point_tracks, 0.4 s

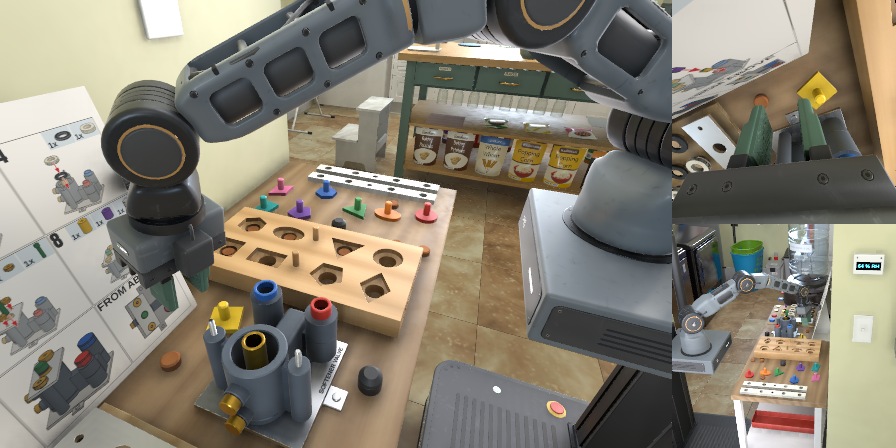R -182 71 415, -15 78 60, 60 -41 69, 29. Base. Camera 380, 2 -84 -54
0: (165.0, 198.8, 0.342)
1: (158.9, 295.5, 0.398)
2: (197.0, 272.9, 0.432)
base: (0.000, 0.000, 0.000)

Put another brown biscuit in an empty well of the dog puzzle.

0: (135.2, 244.9, 0.325)
1: (138.0, 340.5, 0.381)
2: (181.1, 314.7, 0.412)
